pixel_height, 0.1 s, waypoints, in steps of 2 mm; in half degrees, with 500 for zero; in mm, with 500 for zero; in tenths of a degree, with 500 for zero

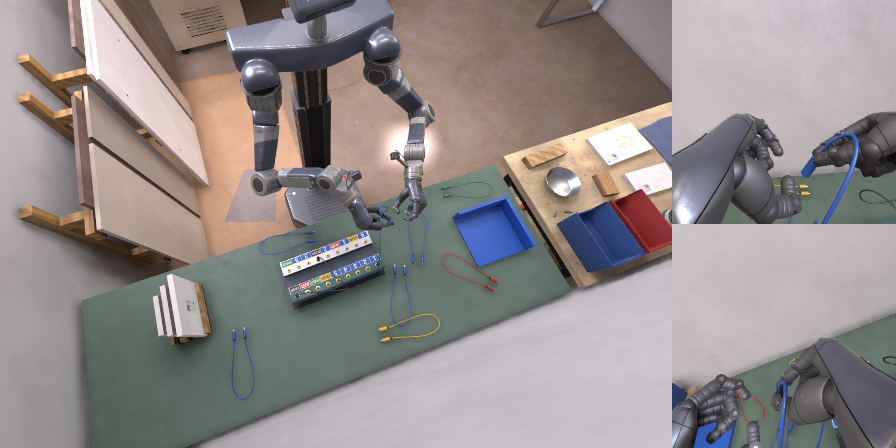R 183 945 363, 90 45 1, -1 3 -100, 0, tips 15 38 124, 16 57 126, 7 44 67, -10 42 60, -22 41 54. L 229 960 379, -46 56 -69, -44 53 72, 15, tips 17 -26 107, 17 -68 108, 6 -43 74, -10 -40 66, -21 -39 60. Base. Camera 2131, 1 94 35, 100 -1 0

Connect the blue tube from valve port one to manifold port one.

R386220593500500500501t500505499i501495499m500500501l500500500 L399217585500500500501t500500500i500500500m500500500r500500499l500500500 B500500500
